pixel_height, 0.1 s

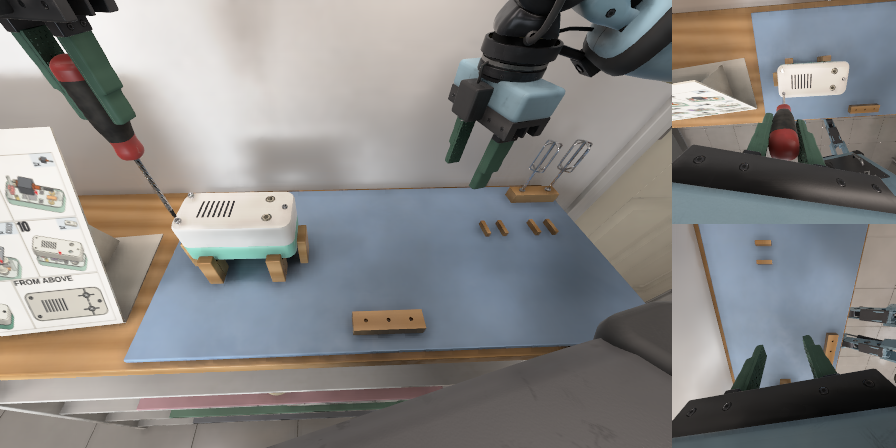R 185 219 307, 0 100 0, 26 0 -97, 52. L -233 114 260, 0 100 0, 97 0 -26, 31. Base. Head -15 48. Camera 428, 0 74 67, 100 0 0

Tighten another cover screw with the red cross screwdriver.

R466165209500500500500 L101106314500443500487
